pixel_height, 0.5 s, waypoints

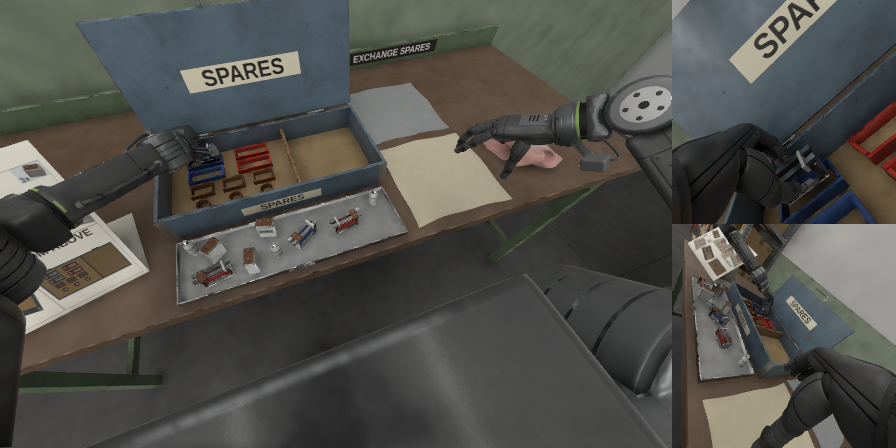R 283 352 362, -18 98 11, -82 -21 53, 81, tips 13 -10 103, 18 89 104, 3 90 105, -11 90 102, -24 88 86. L -367 471 523, -11 93 35, 32 36 -88, 21, tips 13 -21 105, 19 -55 106, 6 -56 105, -9 -36 47, -18 -35 43. Base. Head -20 58. Camera 544, 0 85 53, 100 0 0

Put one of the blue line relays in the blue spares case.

L198151069492497498485t502481494i499509497m499507497r500501500l500500500 B500500500
